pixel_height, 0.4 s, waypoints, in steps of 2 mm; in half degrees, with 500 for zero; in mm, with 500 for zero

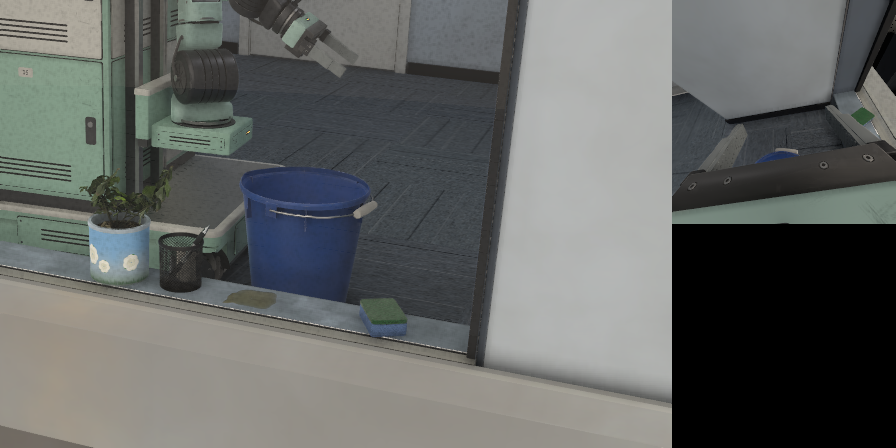R 38 323 1894, 83 53 -16, -22 5 -97, 110. Camera 871, 2 33 95, 100 -6 0

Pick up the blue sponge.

R345067270501503502500
